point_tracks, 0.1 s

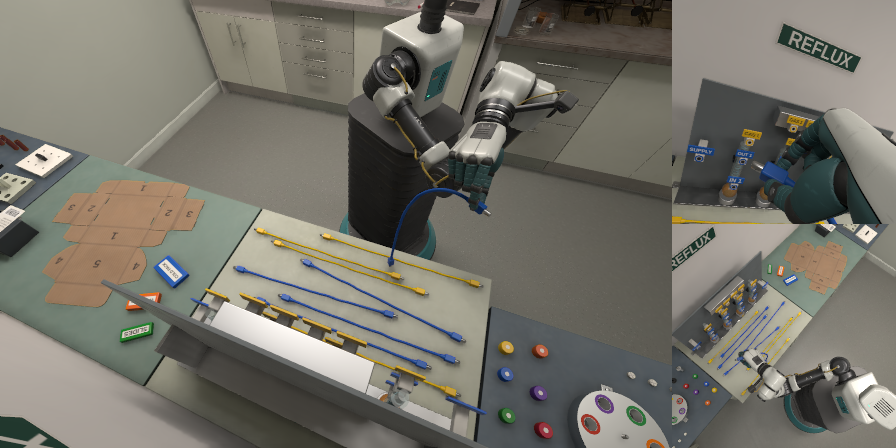R 255 -41 547, -1 93 37, -64 28 -72, 2, tips 19 36 123, 16 61 124, 7 45 62, -10 43 56, -22 42 51. Base. Camera 1679, -4 -57 -82
0: (488.7, 131.6, 0.502)
1: (477.2, 199.2, 0.554)
2: (473.5, 201.9, 0.539)
3: (0.019, 0.036, 0.123)
4: (0.016, 0.061, 0.124)
5: (0.007, 0.045, 0.062)
6: (-0.010, 0.043, 0.056)
7: (-0.022, 0.042, 0.051)
base: (0.000, 0.000, 0.000)

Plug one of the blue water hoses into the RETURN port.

0: (488.3, 130.9, 0.502)
1: (476.8, 198.7, 0.554)
2: (473.4, 201.1, 0.539)
3: (0.019, 0.061, 0.112)
4: (0.021, 0.035, 0.113)
5: (0.007, 0.045, 0.063)
6: (-0.010, 0.043, 0.055)
7: (-0.021, 0.042, 0.051)
base: (-0.016, -0.011, -0.018)
